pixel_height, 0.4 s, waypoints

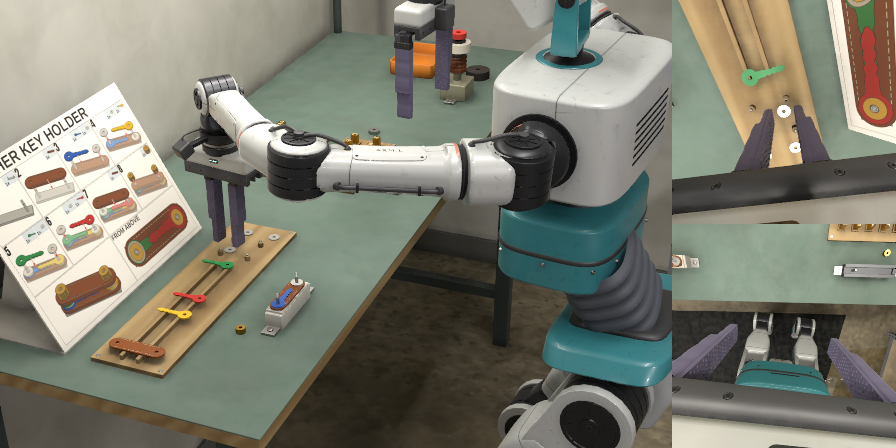R 128 697 1736, 0 100 0, 50 0 86, 128. L -208 926 1686, 0 100 0, -85 0 52, 29. Base. Camera 963, -1 47 88, 100 3 0

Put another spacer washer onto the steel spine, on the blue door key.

L229244020 B500500500
